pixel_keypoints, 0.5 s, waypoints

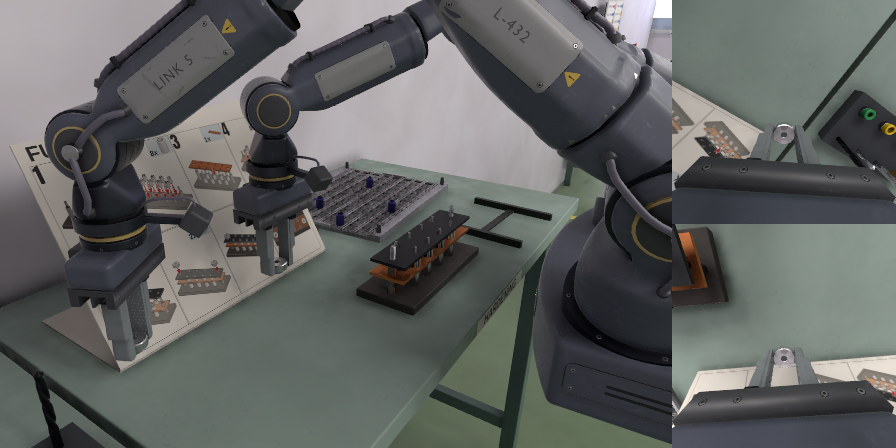R -86 54 755, 0 92 39, -59 32 -75, 29. L -224 126 575, 0 92 39, -13 39 -91, 29. Base. Camera 418, -1 -92 -39

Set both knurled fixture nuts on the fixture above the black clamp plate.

R498379549503491531495497560 L379441582386590599391578550 B500500500
